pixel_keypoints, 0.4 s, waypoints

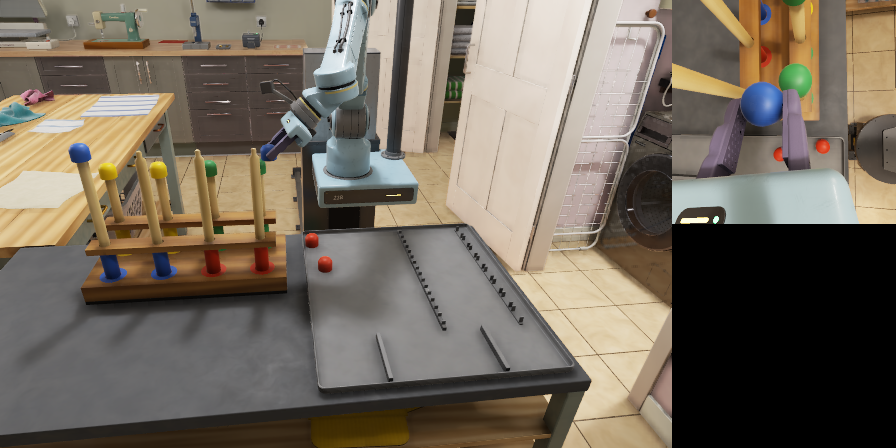R -139 -162 956, -73 67 16, -25 -48 84, 32. Base. Camera 1478, 1 -87 -49

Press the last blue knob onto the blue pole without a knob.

R410288402368357418367352391 B500500500
